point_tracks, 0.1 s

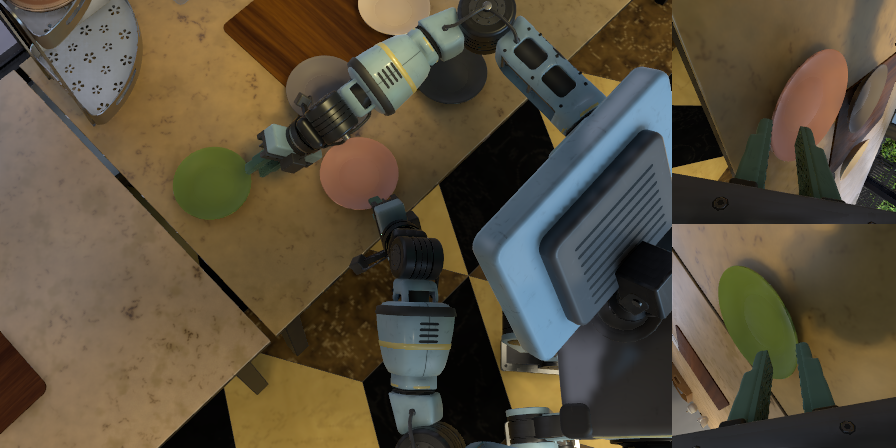R -148 -105 1397, -68 38 63, 71 11 69, 22. L 77 -27 1369, -25 -40 88, -26 -85 -46, 22. Camera 2097, -2 -33 -94
0: (297.6, 139.5, 1.321)
1: (247.9, 165.9, 1.383)
2: (265.5, 169.6, 1.412)
10: (397.4, 234.9, 1.263)
11: (373.8, 198.7, 1.359)
12: (379.1, 218.1, 1.379)

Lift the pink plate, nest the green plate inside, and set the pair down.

0: (295.2, 140.6, 1.332)
1: (246.0, 166.8, 1.393)
2: (263.4, 170.3, 1.423)
10: (396.8, 233.1, 1.272)
11: (373.7, 197.6, 1.370)
12: (379.1, 216.9, 1.388)
